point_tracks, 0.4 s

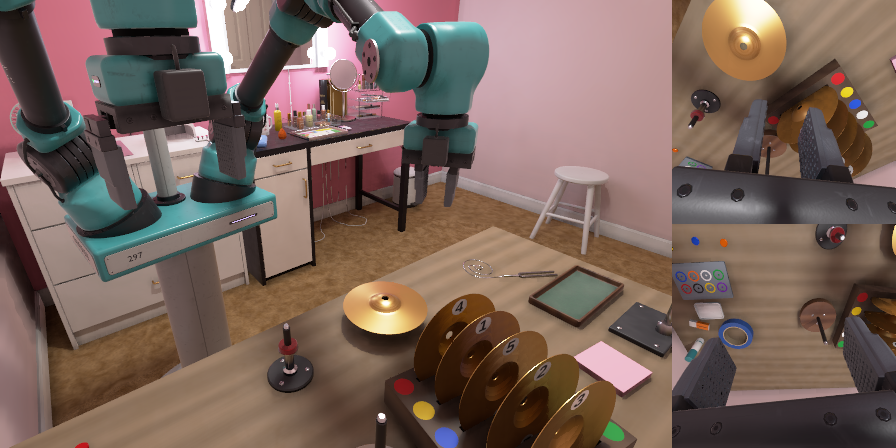R -144 -45 357, 2 90 44, 72 -31 62, 94. L 150 -46 581, 3 90 43, 92 14 -36, 30. Camera 471, -2 -90 -44
0: (150.5, 30.3, 0.305)
1: (113.7, 191.2, 0.322)
2: (234.2, 161.7, 0.392)
10: (441.8, 110.8, 0.529)
11: (451.7, 194.6, 0.572)
12: (417.8, 190.7, 0.590)

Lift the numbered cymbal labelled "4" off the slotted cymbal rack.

0: (150.2, 30.3, 0.305)
1: (113.6, 191.3, 0.322)
2: (234.1, 161.7, 0.392)
10: (454.9, 141.6, 0.493)
11: (463.4, 230.8, 0.529)
12: (430.0, 221.6, 0.559)
